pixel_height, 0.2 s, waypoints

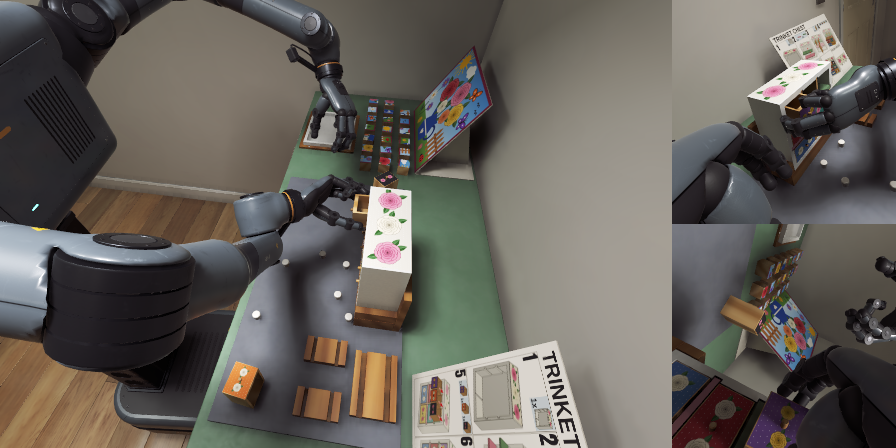R 57 519 470, 95 27 -14, 15 1 99, 72, tips 16 2 124, 28 91 125, 6 91 125, -13 42 61. L -15 479 660, -29 91 -30, -73 0 69, 59, tips 17 -9 124, 27 -84 125, 6 -84 124, -13 -40 66. Base. Camera 719, 1 77 64, 100 -2 0

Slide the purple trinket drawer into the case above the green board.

R350205200500500500502t500499500i500501500m500501500r500499505 L325138239500500500501t499500500i500500500m500500500r500500500 B500500500
